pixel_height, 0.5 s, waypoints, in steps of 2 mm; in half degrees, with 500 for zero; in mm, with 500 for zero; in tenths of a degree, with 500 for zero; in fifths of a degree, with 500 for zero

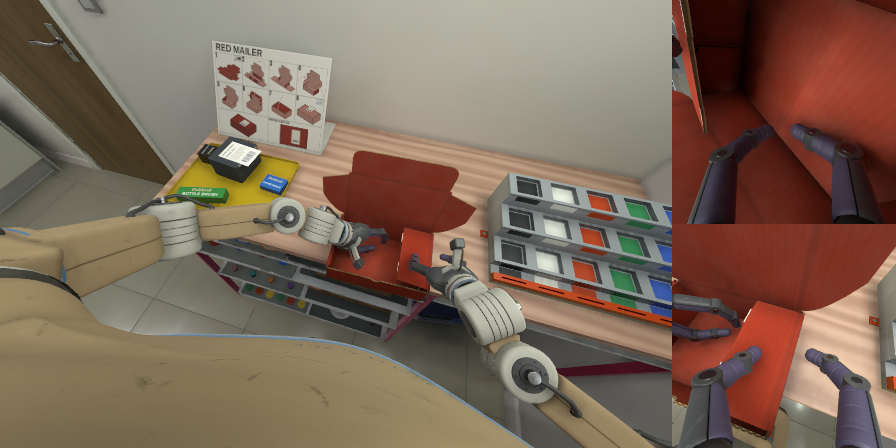R 225 555 260, -1 69 72, 100 1 1, 51, tips 0 -34 147, 0 33 147. L 113 627 335, 65 73 20, -70 68 -21, 18, tips 0 16 144, 0 -19 146. Base. Head 17 57. Camera 1531, 0 84 54, 100 0 0

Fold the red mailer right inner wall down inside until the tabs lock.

R429258486499503499501t500502500i500498500 L374247444500500502539t500539505i500500500 B500500500
